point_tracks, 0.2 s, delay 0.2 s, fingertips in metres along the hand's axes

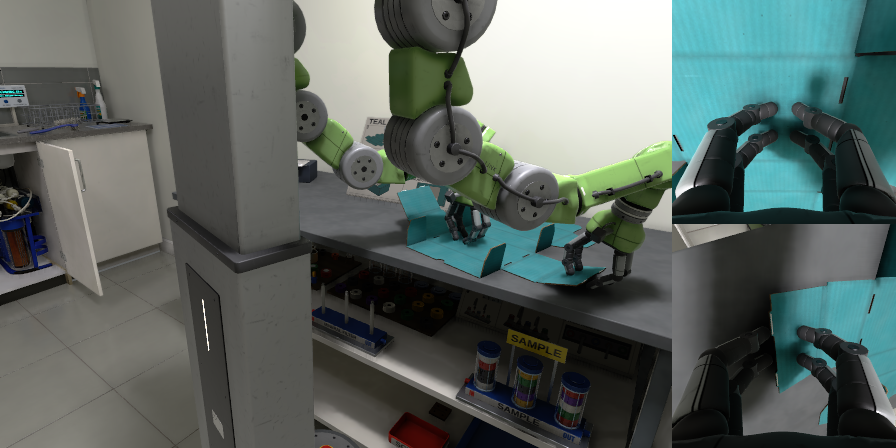R 516 104 871, -18 81 56, -55 -55 62, 29, tips 18 -23 146, 18 23 146, -18 23 147, -18 -23 147. L 340 32 1105, 1 94 34, -58 -27 77, 15, tips 19 16 146, 18 -15 146, -18 -15 146, -18 15 146. Base. Camera 421, 0 -94 -34
0: (617.2, 226.8, 0.803)
1: (596.3, 281.2, 0.855)
2: (574.3, 266.2, 0.886)
3 thumb: (0.018, -0.023, 0.146)
4 index: (0.018, 0.023, 0.146)
5 middle: (-0.018, 0.023, 0.147)
6 ring: (-0.018, -0.023, 0.147)
10: (469.1, 191.1, 1.064)
11: (459.3, 233.5, 1.118)
12: (470.1, 237.3, 1.092)
13 thumb: (0.019, 0.016, 0.146)
14 index: (0.018, -0.015, 0.146)
15 middle: (-0.018, -0.015, 0.146)
16 ring: (-0.018, 0.015, 0.146)
base: (0.000, 0.000, 0.000)

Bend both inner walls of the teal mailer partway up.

0: (586.2, 219.2, 0.847)
1: (572.2, 273.0, 0.893)
2: (551.3, 260.2, 0.926)
3 thumb: (0.018, -0.022, 0.146)
5 middle: (-0.018, 0.023, 0.146)
6 ring: (-0.018, -0.022, 0.146)
10: (467.3, 198.1, 1.071)
11: (457.1, 239.8, 1.125)
12: (468.4, 244.1, 1.097)
13 thumb: (0.019, 0.017, 0.147)
14 index: (0.018, -0.016, 0.147)
15 middle: (-0.018, -0.017, 0.147)
16 ring: (-0.018, 0.017, 0.146)
